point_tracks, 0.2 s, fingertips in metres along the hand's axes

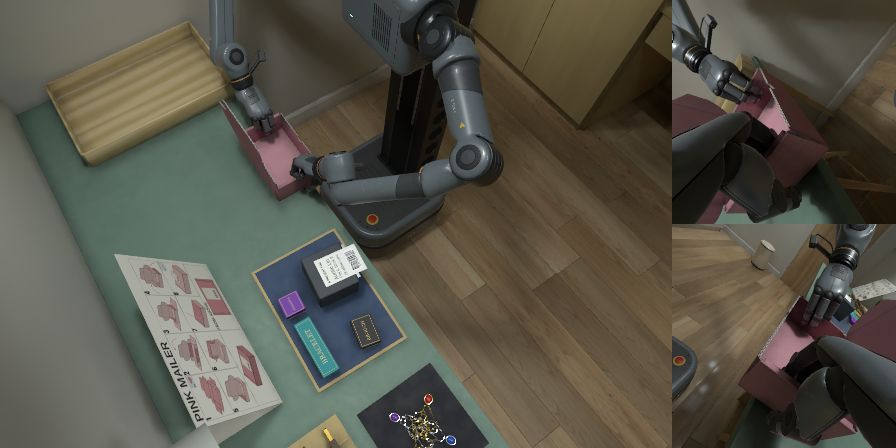R -216 -300 1537, 1 46 89, 54 74 -39, 23, tips 16 26 123, 25 65 124, 6 65 124, -13 40 66. L -88 -118 1453, -28 56 78, 54 76 -35, 22, tips 17 -26 123, 25 -65 124, 6 -65 124, -13 -40 66. Base. Camera 2063, -1 -45 -90
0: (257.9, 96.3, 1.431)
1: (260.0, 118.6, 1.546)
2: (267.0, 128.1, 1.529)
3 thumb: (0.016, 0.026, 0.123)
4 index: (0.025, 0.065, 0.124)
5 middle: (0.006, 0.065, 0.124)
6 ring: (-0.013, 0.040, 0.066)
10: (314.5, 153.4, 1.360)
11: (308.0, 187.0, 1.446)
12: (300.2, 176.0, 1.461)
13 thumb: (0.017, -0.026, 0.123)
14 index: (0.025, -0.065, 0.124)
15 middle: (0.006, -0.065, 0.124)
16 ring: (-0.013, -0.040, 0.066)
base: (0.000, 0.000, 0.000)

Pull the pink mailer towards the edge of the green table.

0: (255.9, 96.1, 1.436)
1: (259.6, 119.4, 1.549)
2: (264.2, 125.8, 1.538)
3 thumb: (0.017, 0.026, 0.123)
4 index: (0.024, 0.048, 0.118)
5 middle: (0.006, 0.049, 0.116)
6 ring: (-0.013, 0.041, 0.069)
10: (315.0, 159.0, 1.370)
11: (308.5, 190.7, 1.458)
12: (303.4, 183.7, 1.469)
13 thumb: (0.017, -0.027, 0.123)
14 index: (0.024, -0.055, 0.121)
15 middle: (0.006, -0.054, 0.121)
16 ring: (-0.013, -0.041, 0.069)
